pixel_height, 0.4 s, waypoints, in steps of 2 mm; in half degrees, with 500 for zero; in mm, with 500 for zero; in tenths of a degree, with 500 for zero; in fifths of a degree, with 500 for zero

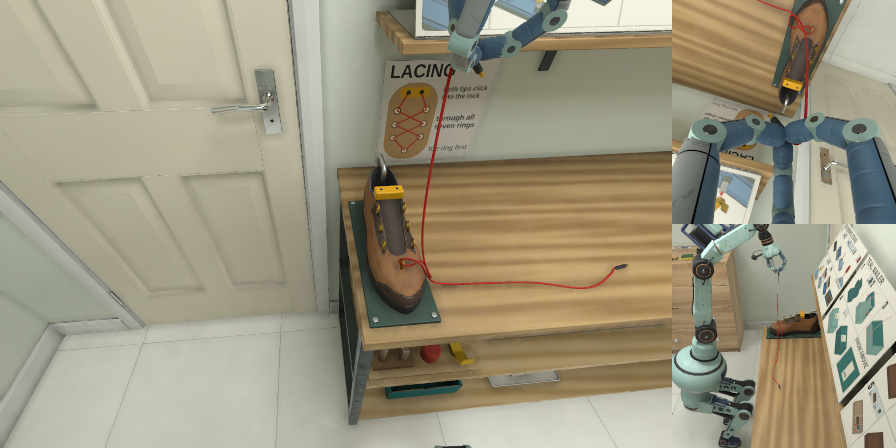R 134 95 320, 3 96 29, -99 -1 13, 2, tips 0 -7 131, 8 4 133, -9 4 133. Base. Head -5 46. Camera 1305, 0 72 70, 100 0 0

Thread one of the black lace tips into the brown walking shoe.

R357060605503486501498t500500500i496499498m504499498 B500500500 E499500
